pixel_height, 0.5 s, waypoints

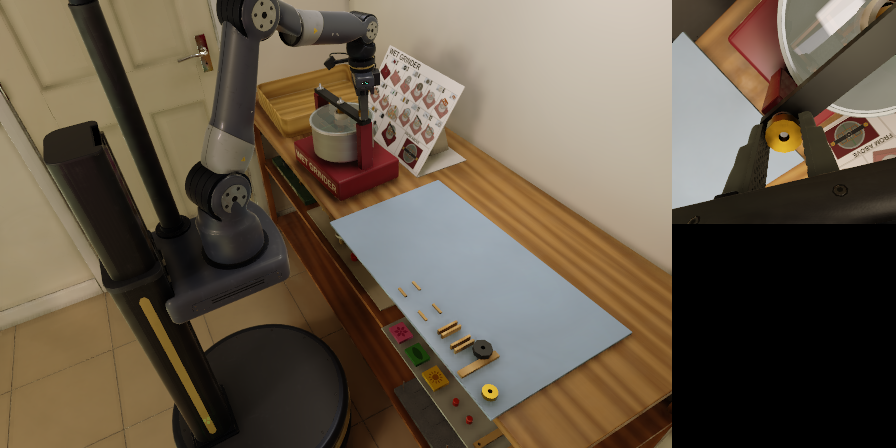R 34 585 1156, 0 100 0, -9 0 100, 28. Base. Camera 841, -5 65 76, 100 7 0

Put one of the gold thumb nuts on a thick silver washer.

R363111255500621500472 B500500500
